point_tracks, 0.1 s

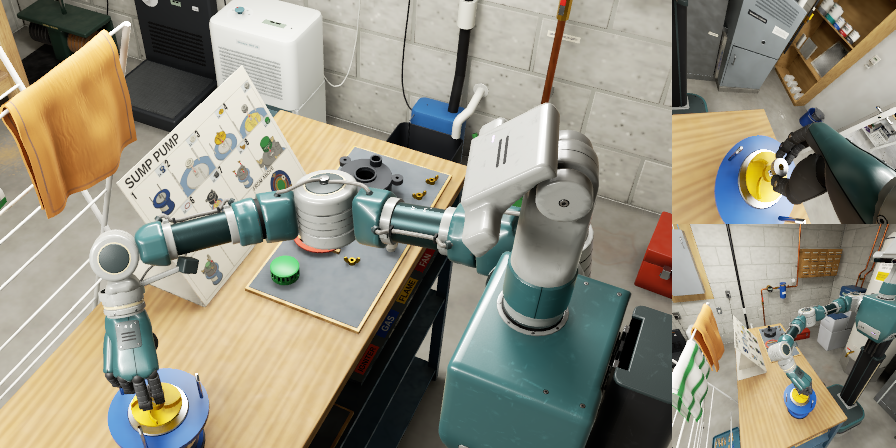R -283 253 1225, 1 72 70, 22 68 -70, 21, tips 15 29 124, 24 65 125, 6 64 125, -10 43 56, -22 41 51. Base. Camera 1194, -1 -72 -70
0: (137.3, 339.6, 1.141)
1: (150.8, 376.6, 1.239)
2: (152.3, 398.4, 1.210)
3: (0.015, 0.029, 0.124)
4: (0.024, 0.065, 0.125)
5: (0.006, 0.064, 0.125)
6: (-0.010, 0.043, 0.056)
7: (-0.022, 0.041, 0.051)
base: (0.000, 0.000, 0.000)

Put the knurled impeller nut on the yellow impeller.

0: (137.1, 340.3, 1.144)
1: (150.9, 380.5, 1.238)
2: (151.9, 394.5, 1.220)
3: (0.016, 0.038, 0.122)
4: (0.023, 0.060, 0.124)
5: (0.006, 0.060, 0.124)
6: (-0.011, 0.043, 0.056)
